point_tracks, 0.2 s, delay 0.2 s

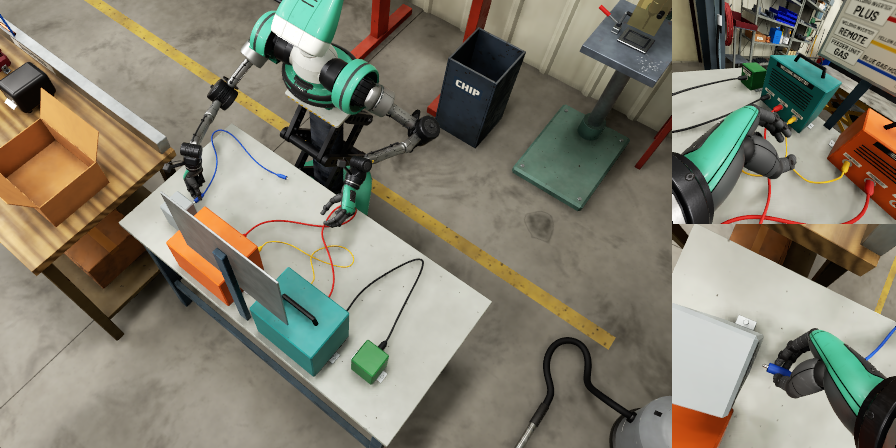R -530 -106 2212, 29 87 40, -55 -19 81, 10, tips 15 34 124, 24 58 125, 7 60 124, -10 43 55, -22 42 51. L -35 -24 2009, -77 53 36, -34 -81 47, 28, tips 15 -26 124, 24 -69 125, 6 -68 125, -10 -40 66, -22 -39 59. Base. Camera 1936, -1 -49 -87
0: (185.0, 167.1, 2.165)
1: (198.6, 196.0, 2.200)
2: (195.8, 194.8, 2.224)
3: (0.015, 0.034, 0.124)
4: (0.024, 0.058, 0.125)
5: (0.007, 0.060, 0.124)
6: (-0.010, 0.043, 0.055)
7: (-0.022, 0.042, 0.051)
10: (351.6, 197.5, 1.965)
11: (322.7, 210.7, 2.020)
12: (327.3, 221.8, 1.998)
13: (0.015, -0.026, 0.124)
14: (0.024, -0.069, 0.125)
15: (0.006, -0.068, 0.125)
16: (-0.010, -0.040, 0.066)
17: (-0.022, -0.039, 0.059)
base: (0.000, 0.000, 0.000)

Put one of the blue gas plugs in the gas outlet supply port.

0: (181.5, 170.3, 2.157)
1: (194.5, 199.2, 2.197)
2: (192.8, 198.3, 2.213)
3: (0.020, 0.059, 0.114)
4: (0.021, 0.043, 0.119)
5: (0.006, 0.049, 0.119)
7: (-0.021, 0.042, 0.051)
13: (0.014, -0.026, 0.124)
14: (0.023, -0.069, 0.125)
16: (-0.010, -0.040, 0.065)
17: (-0.021, -0.039, 0.060)
